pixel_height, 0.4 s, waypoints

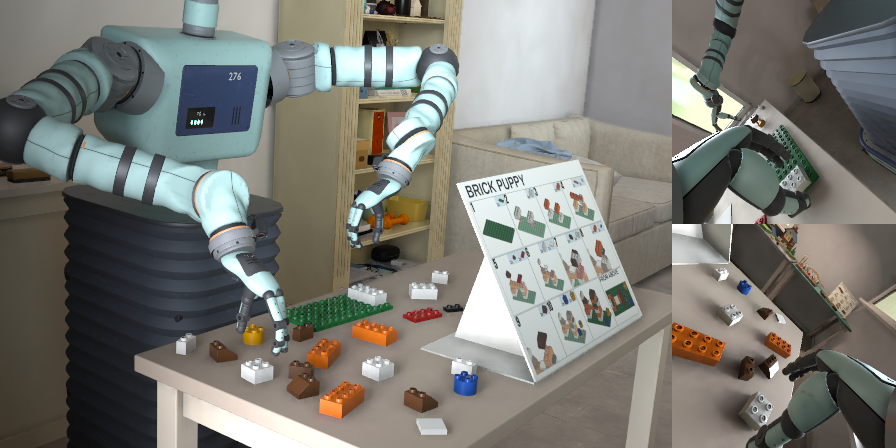R -83 406 1109, 0 100 -1, 65 0 -76, 79, tips 13 -7 104, 18 85 105, 3 86 105. L 72 364 1525, 0 100 0, 69 0 72, 42, tips 13 -12 105, 18 -67 106, 4 -67 106. Base. Camera 467, 1 22 98, 100 -5 0

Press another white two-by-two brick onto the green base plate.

R259361023500499500465t500520500i500481500m500480500 L365239103t500500500i500500500m500500500 B500500500
